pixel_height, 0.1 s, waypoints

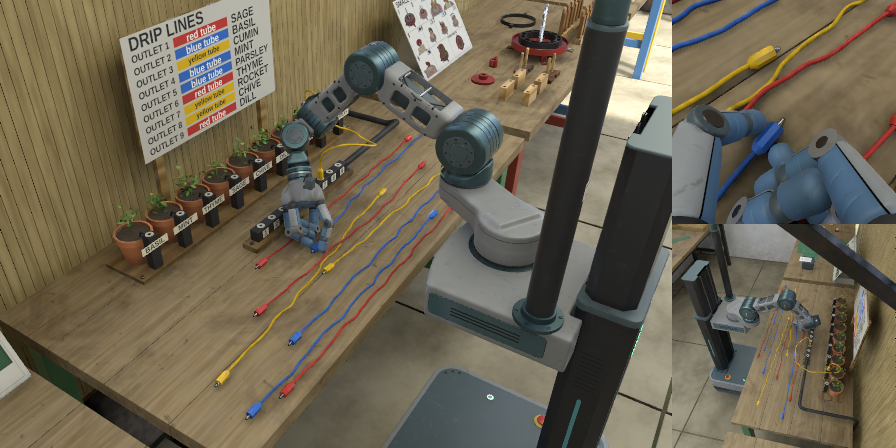R -74 913 1195, 12 75 -65, -86 40 31, 11, tips 0 -35 160, -17 0 123, 0 -5 143, 23 0 94. Base. Camera 916, -1 58 82, 100 1 0

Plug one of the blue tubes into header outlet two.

R307246001500500500489t500516498i494500491m500499500r501500504 B500500500
